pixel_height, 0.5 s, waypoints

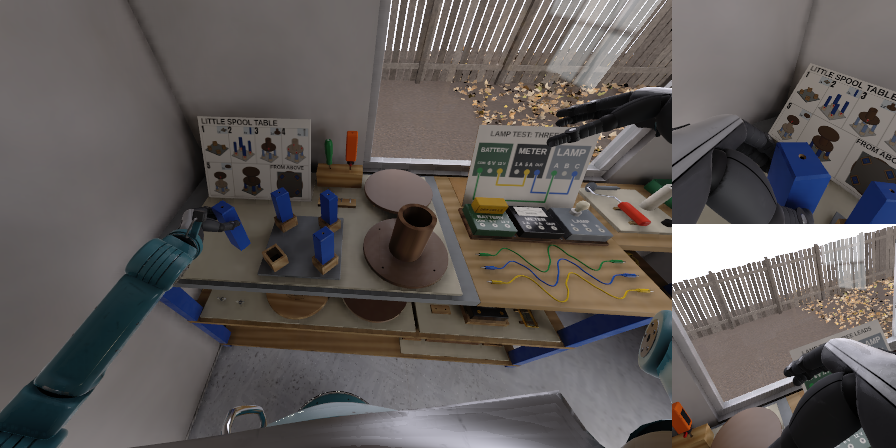R 380 172 373, -63 57 52, 64 0 77, 96, tips 15 -12 123, 21 106 124, 4 106 125. L -279 419 394, 46 57 67, 82 0 -57, 40, tips 15 -19 124, 21 -74 126, 4 -75 125. Base. Head -6 48. Camera 626, 0 74 67, 100 0 0

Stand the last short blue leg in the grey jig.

R561126454t500500500i500500500 L260224195500528500485t503487498i500509499m500505499 B500500500 E501500
